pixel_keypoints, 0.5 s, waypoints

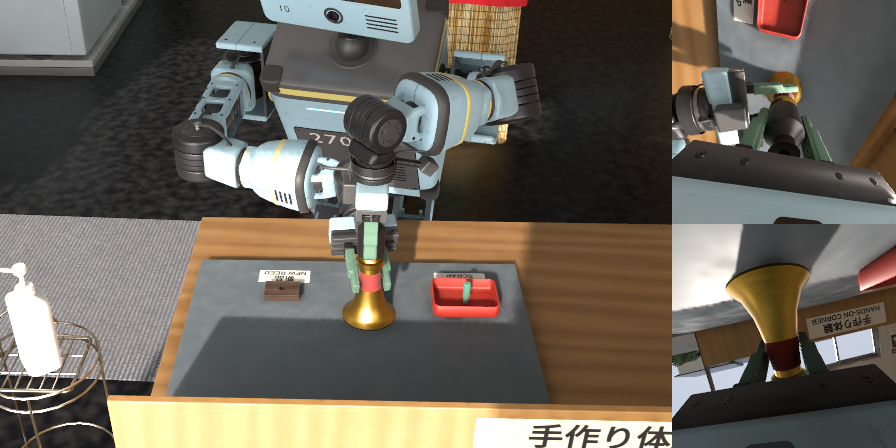R 57 95 1408, 11 80 -59, 99 -7 10, 40. L 55 29 1375, -1 84 55, -6 54 -84, 43. Base. Camera 933, 0 -84 -54

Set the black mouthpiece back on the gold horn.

R524498500520588500548585499 L536433503533544506534516500 B500500500
